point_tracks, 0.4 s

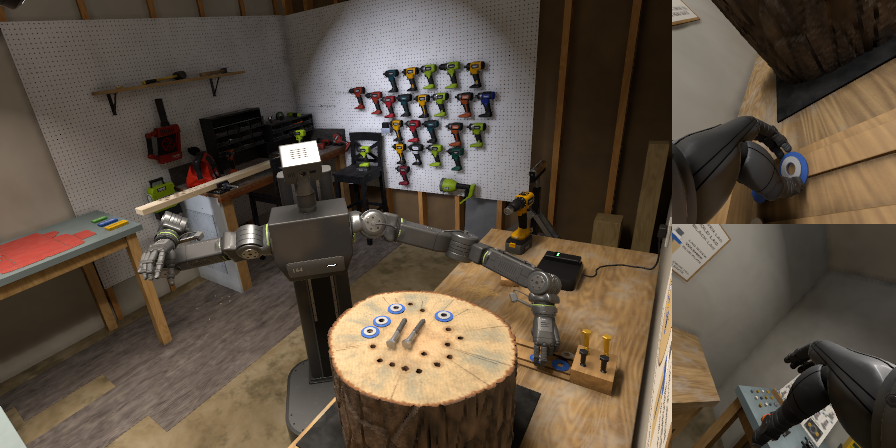R -436 139 1029, 14 94 -30, -3 -30 -95, 81, tips 13 -10 103, 18 89 104, 3 90 105, -11 90 102, -24 88 86. L 560 368 1124, 12 92 38, 33 -40 86, 32, tips 13 -16 104, 20 -61 105, 5 -61 105, -8 -33 50, -18 -33 45. Base. Camera 1566, -12 -92 -38
0: (162.3, 233.0, 1.065)
1: (171.0, 281.3, 1.077)
2: (153.9, 274.5, 0.981)
3: (0.013, -0.010, 0.103)
4: (0.018, 0.089, 0.104)
5: (0.003, 0.090, 0.105)
6: (-0.011, 0.090, 0.102)
7: (-0.024, 0.088, 0.086)
10: (540.2, 320.1, 1.079)
11: (536.3, 349.6, 1.147)
12: (538.2, 362.5, 1.102)
13: (0.013, -0.016, 0.104)
14: (0.020, -0.061, 0.105)
15: (0.005, -0.061, 0.105)
16: (-0.008, -0.033, 0.050)
17: (-0.018, -0.033, 0.045)
base: (0.000, 0.000, 0.000)

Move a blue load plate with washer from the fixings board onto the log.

0: (162.2, 233.0, 1.065)
1: (170.9, 281.2, 1.077)
2: (153.8, 274.4, 0.981)
10: (537.2, 295.6, 1.036)
11: (533.5, 328.8, 1.100)
12: (535.1, 339.1, 1.063)
13: (0.013, -0.019, 0.105)
14: (0.020, -0.058, 0.106)
15: (0.005, -0.059, 0.106)
16: (-0.008, -0.034, 0.055)
17: (-0.018, -0.033, 0.050)
